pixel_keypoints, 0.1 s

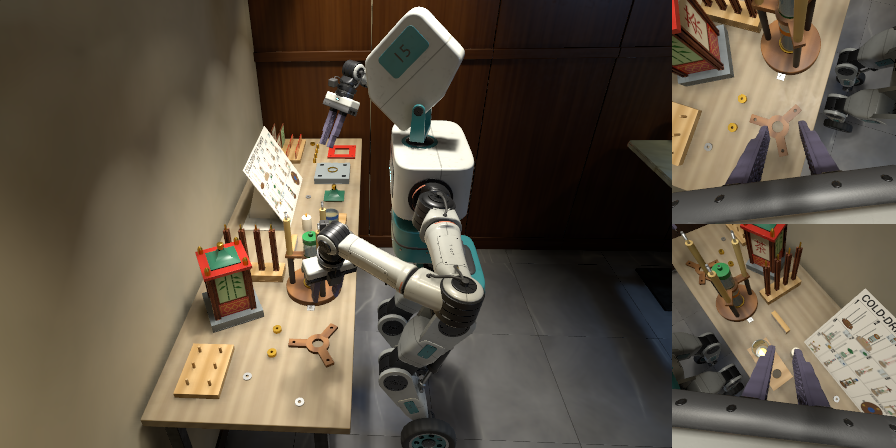R -32 -286 1659, -35 91 22, -66 -41 63, 28. L -29 187 1260, -10 60 79, 93 -23 29, 46. Base. Camera 1060, -3 -83 -56

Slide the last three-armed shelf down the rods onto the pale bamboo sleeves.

R502329500495381500486375500 L492599500500628498477639497
